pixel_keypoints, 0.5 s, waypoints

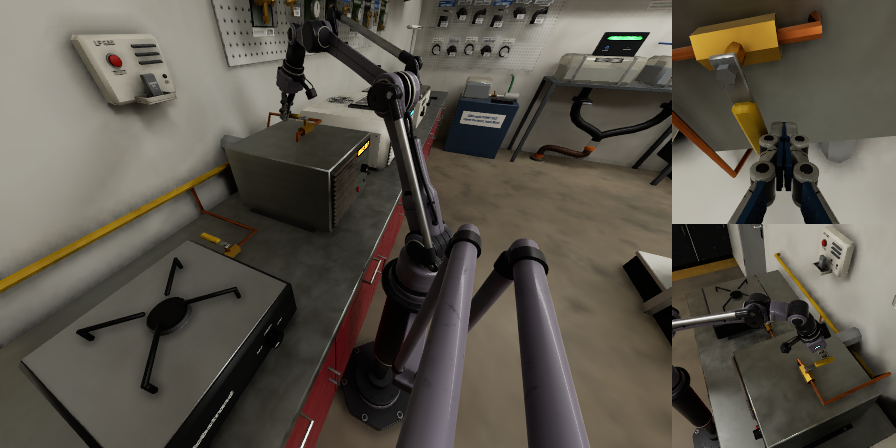R -182 -386 795, -35 53 77, -59 52 -62, 0. Camera 535, 0 -76 -65

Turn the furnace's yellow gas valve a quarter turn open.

R465281549460331543457332543
